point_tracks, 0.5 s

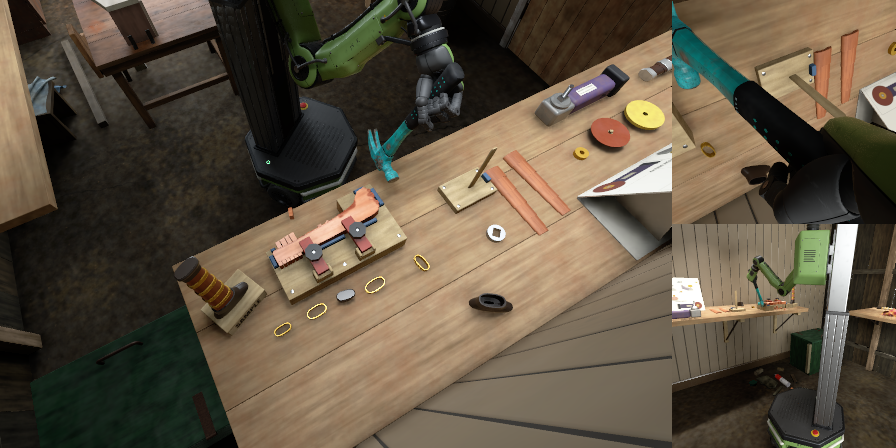R 182 -177 677, -11 98 -15, 69 18 70, 0, tips 36 66 102, 20 38 69, 5 36 70, -9 34 66. Base. Camera 1623, -1 -43 -90
0: (437.0, 69.1, 0.695)
1: (430.0, 126.3, 0.670)
2: (435.4, 130.2, 0.684)
3: (0.036, 0.066, 0.102)
4: (0.020, 0.038, 0.069)
5: (0.005, 0.036, 0.070)
6: (-0.009, 0.034, 0.066)
base: (0.000, 0.000, 0.000)

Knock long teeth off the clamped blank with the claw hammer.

0: (431.1, 64.3, 0.657)
1: (410.5, 123.6, 0.641)
2: (418.7, 128.2, 0.650)
3: (0.033, 0.071, 0.098)
4: (0.021, 0.046, 0.056)
5: (0.006, 0.044, 0.055)
6: (-0.008, 0.040, 0.047)
